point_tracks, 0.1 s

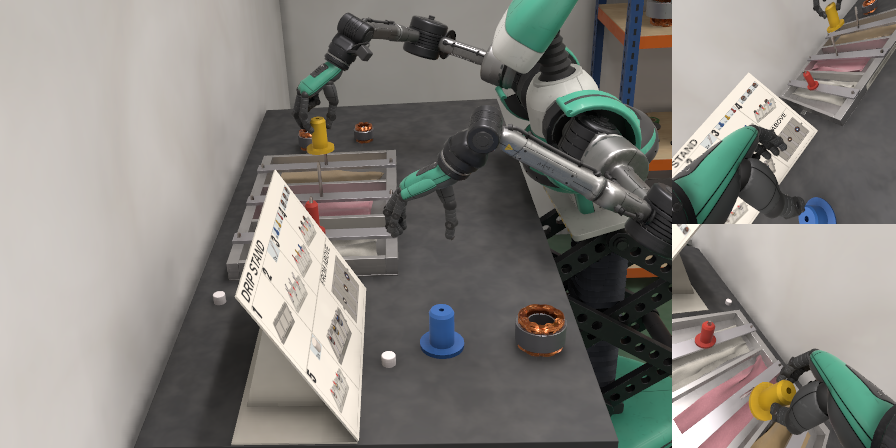R -38 -220 1793, 7 89 45, -94 20 -26, 27, tips 15 27 124, 23 69 125, 6 70 125, -10 42 56, -22 41 51. L 150 7 1361, 7 88 47, 90 14 -40, 71, tips 15 -4 125, 21 -90 126, 4 -90 126, -13 -90 122, -27 -92 108. Base. Camera 845, -7 -88 -46
0: (313.7, 71.4, 1.739)
1: (328.0, 122.2, 1.799)
2: (307.8, 125.8, 1.787)
3: (0.015, 0.027, 0.124)
4: (0.023, 0.069, 0.125)
5: (0.006, 0.070, 0.125)
6: (-0.010, 0.042, 0.056)
7: (-0.022, 0.041, 0.051)
10: (422.6, 161.9, 1.305)
11: (449.7, 231.0, 1.342)
12: (398.8, 223.2, 1.379)
13: (0.015, -0.004, 0.125)
14: (0.021, -0.090, 0.126)
15: (0.004, -0.090, 0.126)
16: (-0.013, -0.090, 0.122)
17: (-0.027, -0.092, 0.108)
base: (0.000, 0.000, 0.000)

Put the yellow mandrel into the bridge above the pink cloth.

0: (313.3, 75.3, 1.723)
1: (324.4, 127.0, 1.781)
2: (310.5, 129.4, 1.773)
3: (0.016, 0.042, 0.120)
4: (0.022, 0.060, 0.123)
5: (0.006, 0.061, 0.122)
6: (-0.011, 0.042, 0.056)
10: (422.7, 161.9, 1.305)
11: (449.7, 231.0, 1.342)
12: (399.0, 223.2, 1.379)
17: (-0.027, -0.091, 0.109)
